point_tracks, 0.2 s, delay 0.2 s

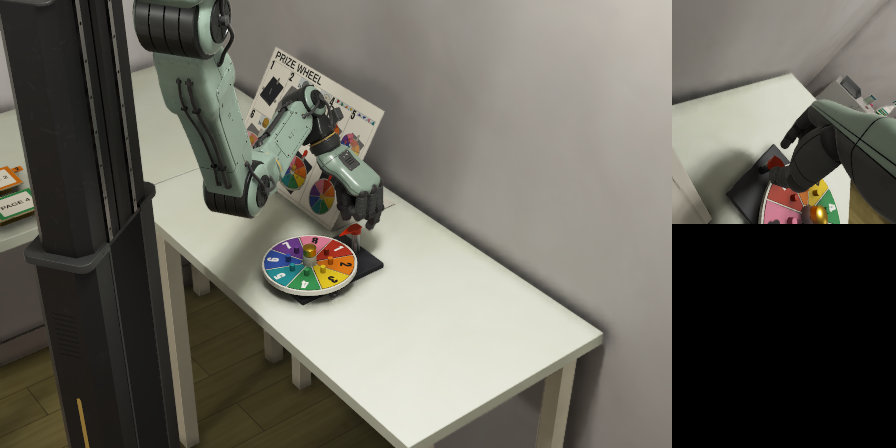R 47 -13 2263, 0 83 56, 81 33 -48, 22, tips 19 26 149, 20 83 151, 9 51 86, -14 49 78. Base. Camera 1367, 0 -83 -56
0: (358.5, 167.0, 2.196)
1: (349.6, 213.4, 2.273)
2: (366.2, 220.0, 2.253)
3: (0.019, 0.026, 0.149)
4: (0.020, 0.083, 0.151)
5: (0.009, 0.051, 0.086)
6: (-0.014, 0.049, 0.078)
base: (0.000, 0.000, 0.000)

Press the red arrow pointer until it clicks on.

0: (368.2, 167.8, 2.187)
1: (358.3, 215.7, 2.261)
2: (376.8, 219.5, 2.249)
3: (0.019, 0.028, 0.149)
4: (0.019, 0.084, 0.150)
5: (0.008, 0.052, 0.089)
6: (-0.014, 0.048, 0.079)
